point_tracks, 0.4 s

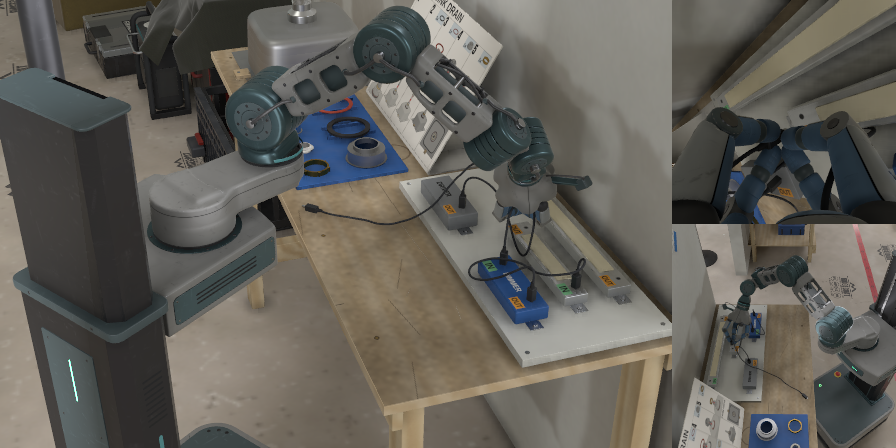R 337 -33 1915, 15 34 93, -81 57 -8, 9, tips 0 -18 154, 9 0 150, 0 9 150, -17 0 154. Base. Camera 1092, -2 -85 -53
0: (524.1, 179.0, 1.804)
1: (529.2, 199.9, 1.916)
2: (516.5, 209.0, 1.914)
3: (0.000, -0.018, 0.154)
4: (0.009, 0.000, 0.150)
5: (0.000, 0.009, 0.150)
6: (-0.017, 0.000, 0.154)
base: (0.000, 0.000, 0.000)

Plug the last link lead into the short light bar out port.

0: (527.3, 191.1, 1.815)
1: (529.8, 213.6, 1.927)
2: (520.9, 219.9, 1.925)
3: (0.000, -0.007, 0.149)
4: (0.000, 0.000, 0.145)
5: (0.000, 0.000, 0.145)
6: (0.002, 0.000, 0.143)
